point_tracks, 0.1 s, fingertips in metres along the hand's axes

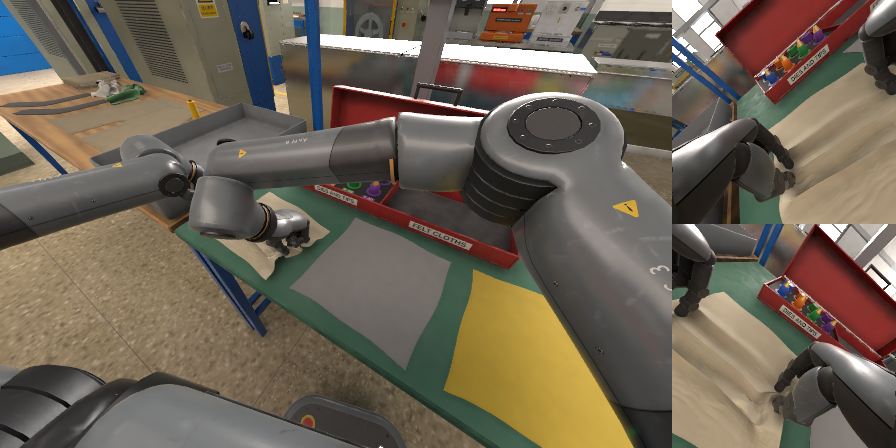R -106 52 510, 0 70 71, 60 -57 56, 0, tips 17 36 123, 24 56 124, 6 44 69, -13 41 62. L -257 -33 592, 0 70 71, -59 57 -56, 0, tips 17 -37 123, 24 -56 124, 6 -43 73, -13 -41 65. Base. Head 14 46. Camera 417, 0 -70 -72
0: (279.0, 205.7, 0.424)
1: (285.1, 248.5, 0.504)
2: (291.4, 243.0, 0.515)
3 thumb: (0.017, 0.036, 0.123)
4 index: (0.024, 0.056, 0.124)
5 middle: (0.006, 0.044, 0.069)
6 ring: (-0.013, 0.041, 0.062)
10: (221.7, 171.4, 0.506)
11: (234.7, 212.7, 0.587)
12: (241.0, 208.6, 0.598)
13 thumb: (0.017, -0.037, 0.123)
14 index: (0.024, -0.056, 0.124)
15 middle: (0.006, -0.043, 0.073)
16 ring: (-0.013, -0.041, 0.065)
base: (0.000, 0.000, 0.000)
head: (0.249, 0.798)

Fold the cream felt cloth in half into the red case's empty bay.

0: (278.6, 204.5, 0.423)
1: (283.7, 248.7, 0.501)
2: (292.5, 240.9, 0.516)
3 thumb: (0.017, 0.028, 0.124)
4 index: (0.025, 0.065, 0.125)
5 middle: (0.006, 0.044, 0.074)
6 ring: (-0.013, 0.040, 0.066)
10: (221.2, 170.2, 0.505)
11: (232.9, 212.8, 0.582)
12: (241.9, 207.0, 0.598)
13 thumb: (0.017, -0.028, 0.124)
14 index: (0.025, -0.065, 0.125)
15 middle: (0.006, -0.043, 0.075)
base: (0.000, 0.000, 0.001)
